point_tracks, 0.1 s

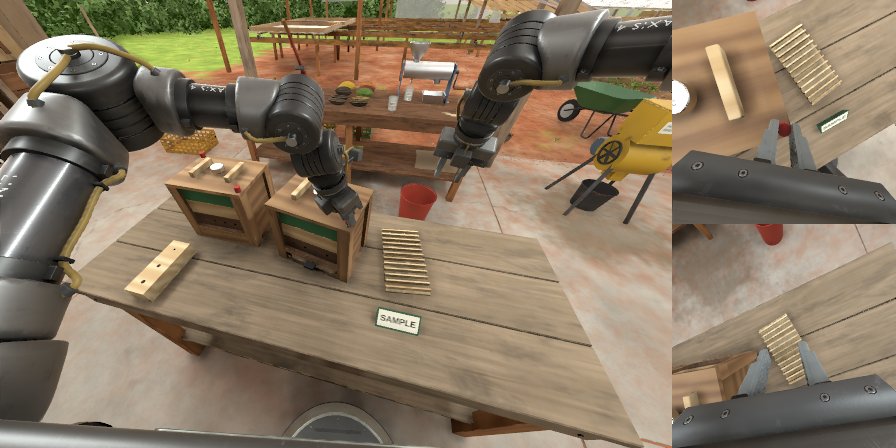R 290 -128 580, 8 43 90, 91 33 -24, 40. L 29 -15 554, 30 51 81, 58 58 -57, 16. Base. Head 3 45. Camera 1479, 0 -71 -71
0: (467.9, 137.7, 0.473)
1: (435.2, 170.3, 0.588)
2: (459.1, 176.7, 0.573)
10: (331.8, 186.0, 0.457)
11: (351.3, 221.3, 0.544)
12: (342.3, 213.0, 0.564)
base: (0.000, 0.000, 0.000)
head: (0.050, 0.785)

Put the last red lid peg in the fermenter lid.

0: (467.9, 137.7, 0.473)
1: (435.3, 170.3, 0.588)
2: (459.1, 176.7, 0.573)
10: (331.9, 188.3, 0.461)
11: (349.2, 221.1, 0.553)
12: (344.2, 216.5, 0.564)
